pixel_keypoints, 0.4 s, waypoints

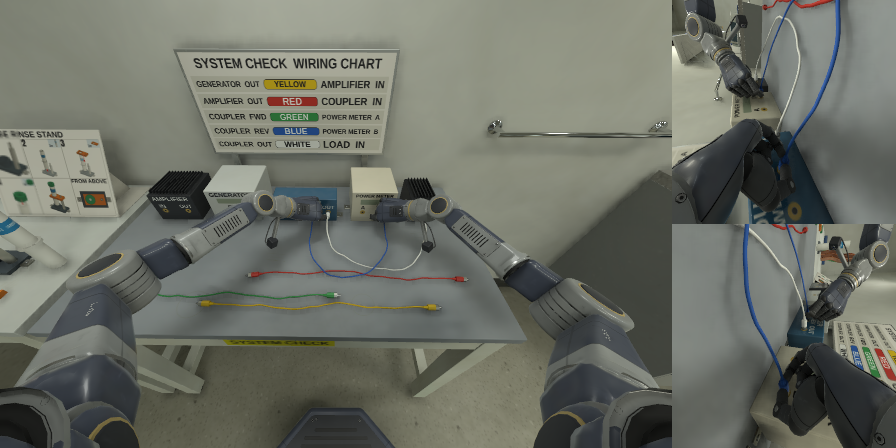R 161 -30 780, -3 -5 100, -100 2 -3, 4, tips 17 33 107, 18 58 108, 6 46 62, -10 44 55, -22 42 50. L -79 -29 779, 4 1 100, -100 -4 4, 3, tips 17 -33 107, 19 -58 108, 6 -45 62, -10 -44 55, -22 -42 50. Base. Head 0 44. Camera 563, 0 -72 -70

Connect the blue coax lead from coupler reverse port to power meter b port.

R554487500550486500540486500t500491500i499510499m500499503r500498502l500499501 L471483500471486500482486499t499509499i499489499m500501503r500501502l500500500 B500500500
